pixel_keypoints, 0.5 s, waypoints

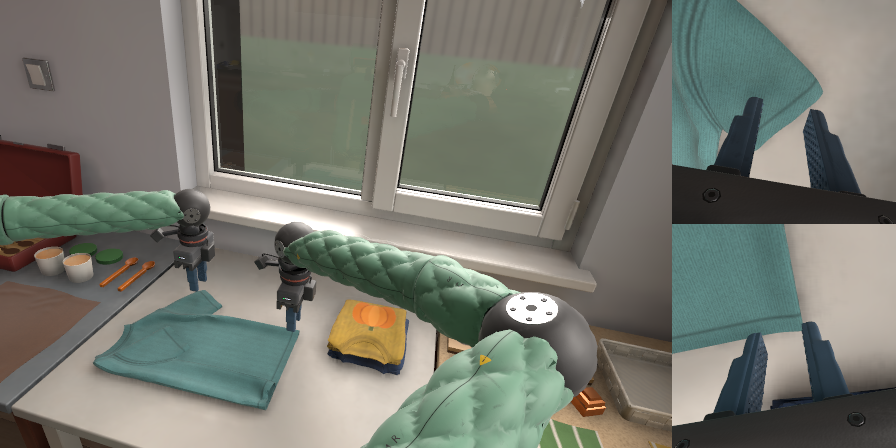R -97 222 939, -7 88 47, 20 -45 87, 28. L -349 146 1037, -7 88 47, 21 -45 87, 32. Base. Camera 686, 7 -89 -46

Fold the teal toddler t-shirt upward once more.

R459581510454655507460635507 L360526511369578509359595509 B500500500
